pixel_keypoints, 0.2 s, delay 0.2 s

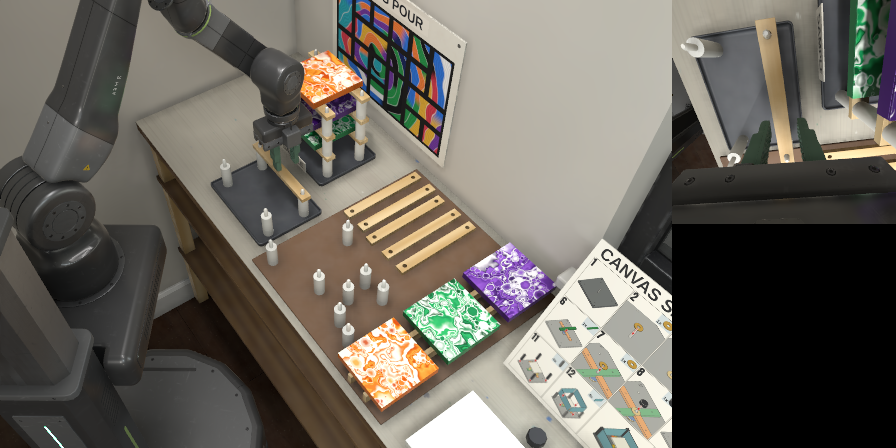R -105 -133 1402, 0 63 78, 84 -42 34, 31. Base. Camera 1919, 0 -63 -78

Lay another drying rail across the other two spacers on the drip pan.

R472339470462409475486401469 B500500500
